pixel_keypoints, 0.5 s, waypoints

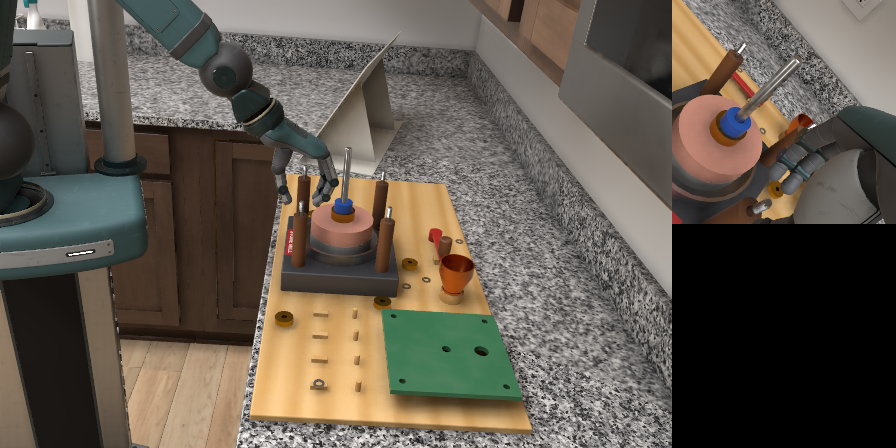R -54 -45 1016, -5 88 47, 99 -2 13, 32, tips 15 23 125, 24 71 125, 7 70 126. Base. Camera 1556, 8 -87 -49

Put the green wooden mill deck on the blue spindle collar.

R467352500447458500482457500t500500500i500500500m500500500 B556500500
